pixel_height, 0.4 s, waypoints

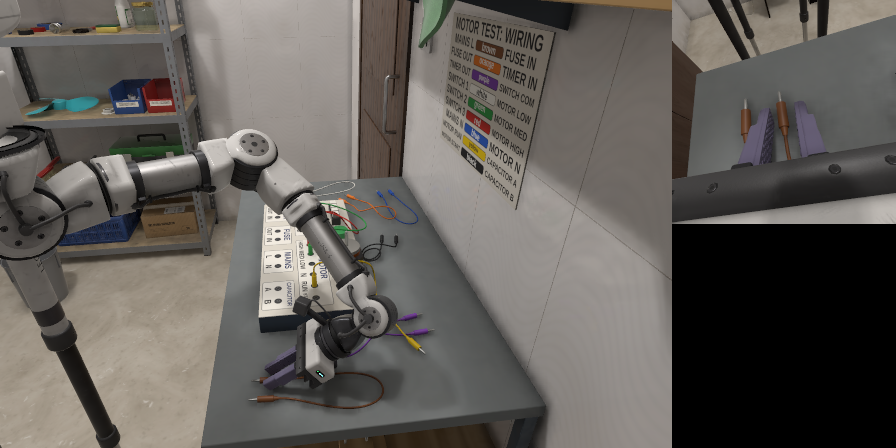R -122 621 538, -81 58 -4, -5 0 100, 24. Base. Camera 636, -1 50 87, 100 1 0

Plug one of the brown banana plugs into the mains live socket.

R271375014500500500478
